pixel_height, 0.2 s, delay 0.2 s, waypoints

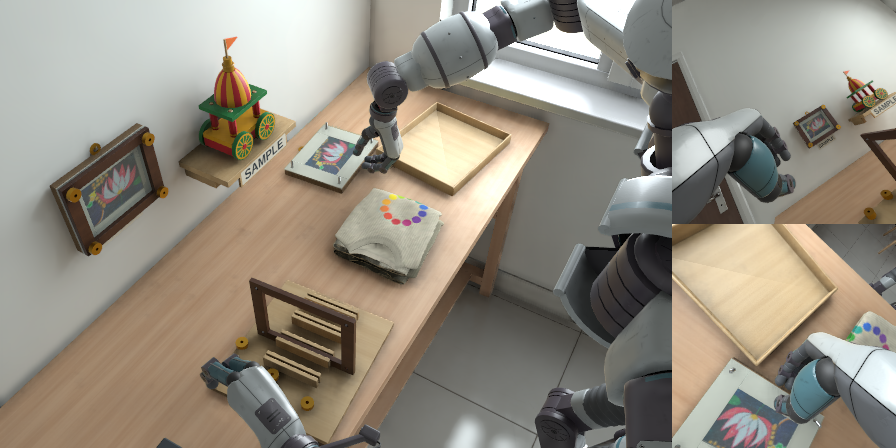R 59 1064 1320, -61 74 29, 66 67 -34, 17, tips 21 41 153, 34 76 154, 12 80 155. L -171 865 517, -56 64 53, 46 77 -44, 24, tips 21 -35 153, 30 -80 155, 6 -80 155. Base. Camera 1112, -1 71 71, 100 1 0

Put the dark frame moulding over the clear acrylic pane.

R361155047491500483497t500500500i500499500m498496499 L229387247500500500499t500500500m500500500 B500500500
